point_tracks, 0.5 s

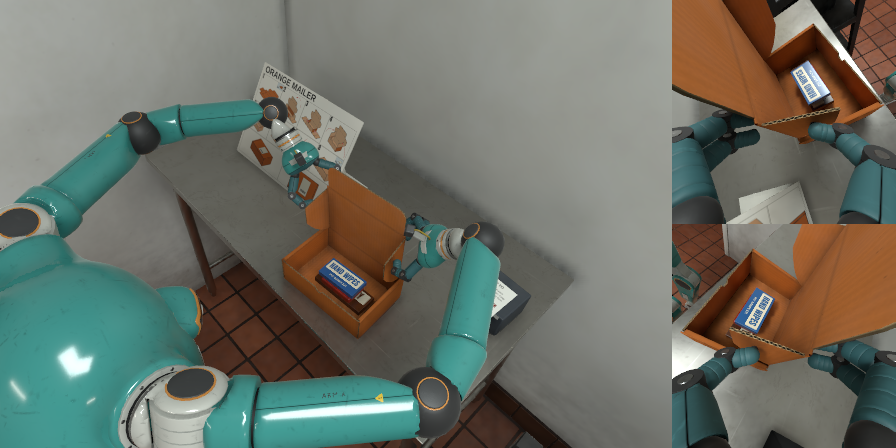R 135 55 997, -52 10 85, 28 -92 28, 48, tips 0 -33 129, 12 32 130, -12 32 131. L -27 -60 1096, 51 83 22, -86 51 6, 48, tips 0 33 129, 12 -32 130, -12 -32 131. Base. Camera 972, 2 -67 -74
0: (435.7, 244.8, 0.895)
1: (393.1, 262.7, 0.987)
2: (400.6, 233.8, 1.006)
3: (0.000, -0.033, 0.129)
4: (0.012, 0.032, 0.130)
5: (-0.012, 0.032, 0.131)
10: (297.4, 155.1, 1.069)
11: (311.7, 205.5, 1.098)
12: (335.8, 191.0, 1.093)
13: (0.000, 0.033, 0.129)
14: (0.012, -0.032, 0.130)
15: (-0.012, -0.032, 0.131)
base: (0.000, 0.000, 0.000)

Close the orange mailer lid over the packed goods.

0: (414.5, 266.0, 0.905)
1: (378.0, 281.9, 1.003)
2: (380.1, 251.0, 1.013)
5: (-0.012, 0.033, 0.131)
10: (287.3, 178.7, 1.069)
11: (303.1, 227.1, 1.106)
12: (326.7, 214.0, 1.085)
13: (0.000, 0.034, 0.129)
14: (0.012, -0.033, 0.131)
